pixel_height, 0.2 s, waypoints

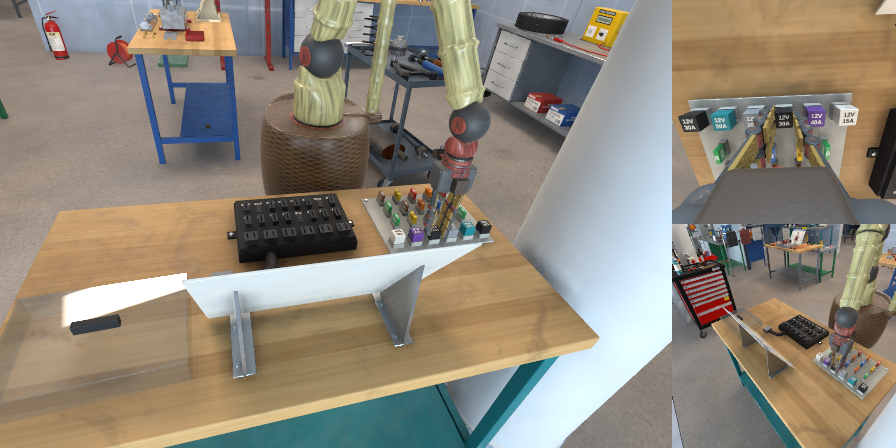R 303 560 736, 0 100 -1, -97 -1 -26, 27. Camera 606, 5 61 79, 100 -9 0

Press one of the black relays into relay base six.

R435226046501500499473
